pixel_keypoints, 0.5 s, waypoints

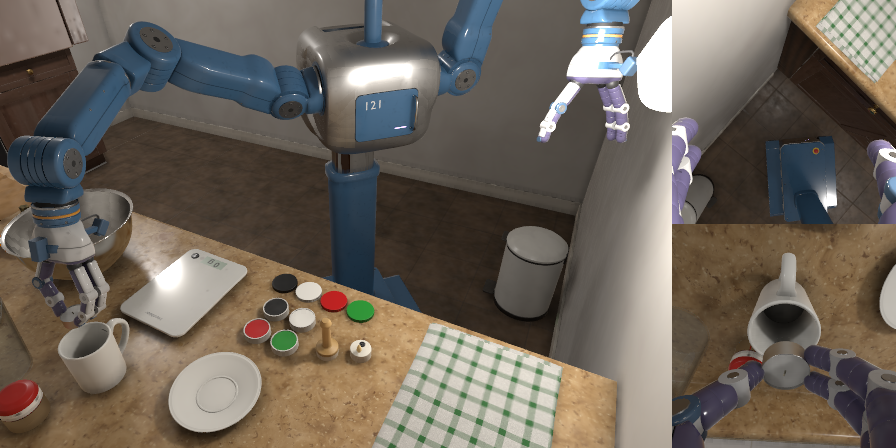R -412 135 696, -5 94 33, 96 14 -25, 30, tips 0 -24 146, 12 23 147, -12 23 147. L 441 -162 800, -2 94 35, -98 5 -18, 126, tips 0 75 145, 12 -74 147, -12 -74 147. Camera 658, -3 -81 -58

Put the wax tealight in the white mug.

R234550526236649522254655528t500511497i500491498m500491498 L757259500707365500778364500
